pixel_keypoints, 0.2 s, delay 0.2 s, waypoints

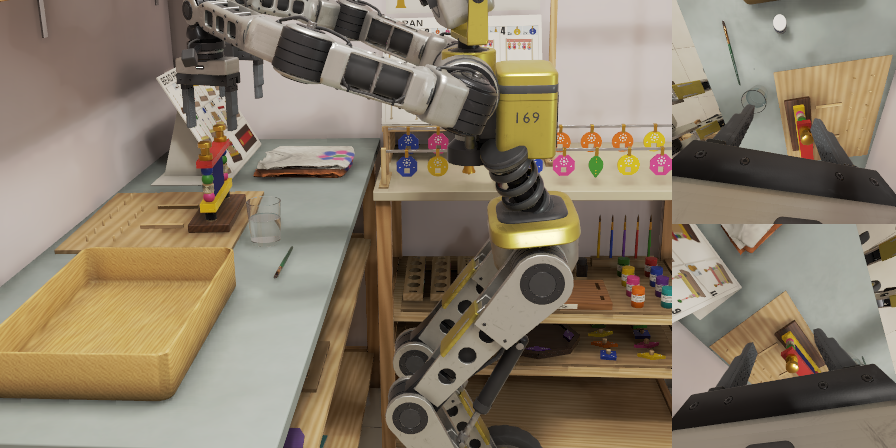R -210 -292 2045, 3 95 31, 90 11 -43, 80. L -233 -190 1736, 3 95 31, -90 -11 43, 80. Base. Camera 591, -4 -95 -31

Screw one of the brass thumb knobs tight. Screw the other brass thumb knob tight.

R403218503388298503426301503 L371251496354345496398349496 B500500500
